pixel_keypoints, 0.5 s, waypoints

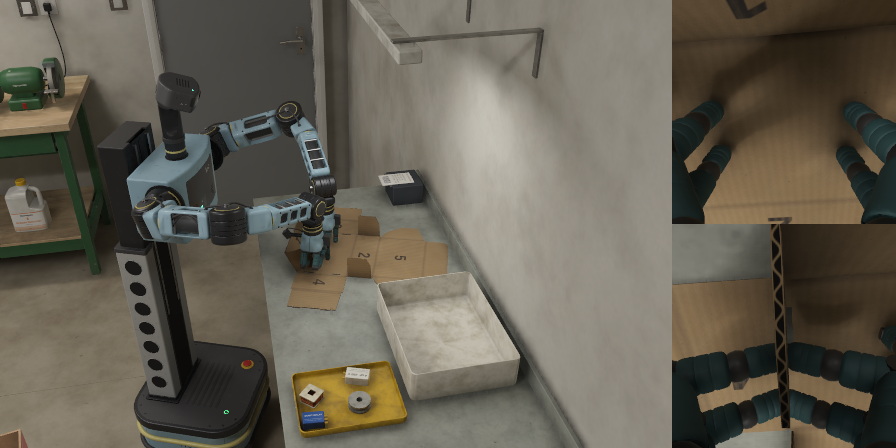R -67 132 2036, 1 84 54, 22 -53 82, 0, tips 18 -6 104, 19 7 105, -19 5 107, -19 -5 108. L -31 72 2147, 2 84 54, 25 -52 81, 82, tips 19 49 131, 19 -50 131, -19 -49 131, -19 49 131. Base. Camera 1222, -2 -85 -53

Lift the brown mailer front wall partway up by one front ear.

R485491479484549473488535487t500480505i500518504m500518502r500482502 L488488504492525499485546507t500492500i500511501m500510501r500490501 B500500500
